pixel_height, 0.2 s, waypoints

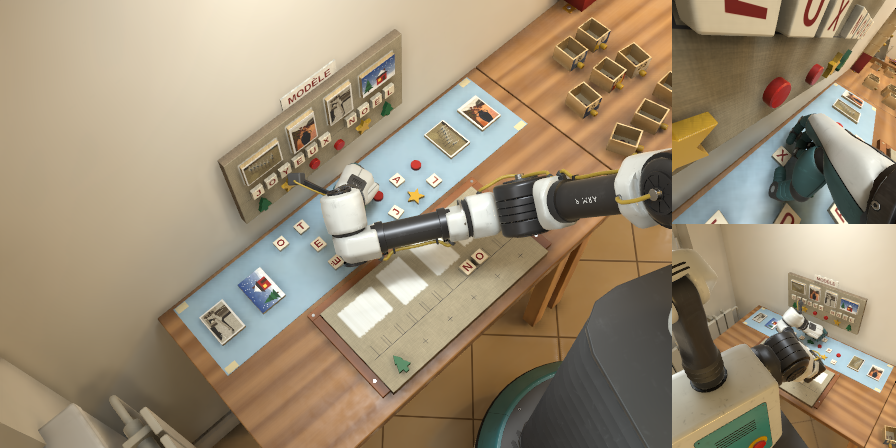R -98 1294 760, -26 95 17, 45 -3 89, 23, tips 17 21 106, 17 73 107, 6 44 74, -10 40 66, -22 39 60. Base. Camera 1298, -7 88 47, 100 8 0

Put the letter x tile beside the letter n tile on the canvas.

R341196000500500500496t500502500i500495500m500500500r500500500l500500500 B500500500
